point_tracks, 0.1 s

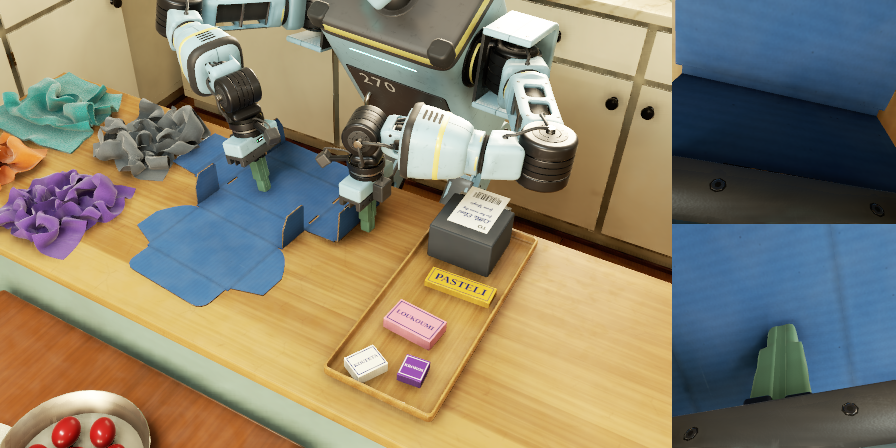R -147 -80 1589, 19 83 53, -60 52 -61, 0. L 61 -1 1498, 5 78 63, 59 -53 61, 0. Base. Camera 987, -1 -76 -65
0: (248.3, 130.6, 1.526)
1: (265.9, 181.0, 1.595)
2: (259.5, 185.8, 1.583)
10: (365.4, 171.4, 1.423)
11: (369.8, 220.0, 1.504)
12: (363.8, 225.5, 1.492)
base: (0.000, 0.000, 0.000)

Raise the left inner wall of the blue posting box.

0: (249.7, 138.9, 1.536)
1: (267.9, 188.3, 1.605)
2: (261.5, 193.2, 1.593)
10: (359.5, 170.2, 1.427)
11: (365.1, 217.9, 1.510)
12: (357.6, 224.8, 1.495)
